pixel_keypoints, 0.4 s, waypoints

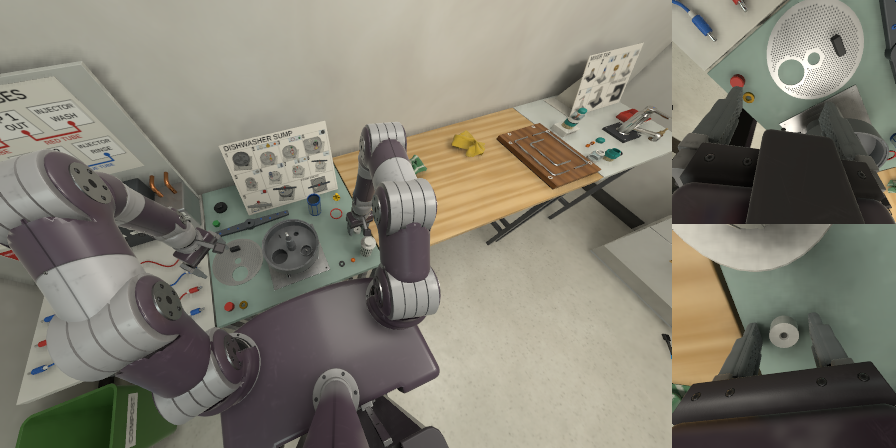R 90 23 936, -1 51 86, -92 32 -20, 56. L -388 113 706, 0 51 86, 40 -79 46, 94. Base. Camera 1687, 0 -50 -86

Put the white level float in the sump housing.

R523483500524504496516509504 L356527500 B500500500
